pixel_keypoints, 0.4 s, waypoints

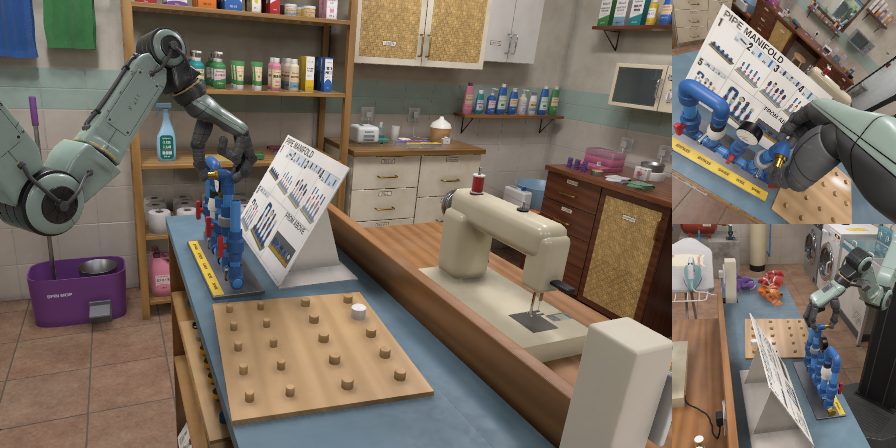R -240 -106 1077, -12 95 30, 90 -2 42, 45, tips 20 23 149, 32 86 150, 8 86 150, -14 52 68. Camera 500, 6 -95 -32

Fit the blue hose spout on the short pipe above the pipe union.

R387348505373433508397434502t502520497i498489498m500490497r500500500
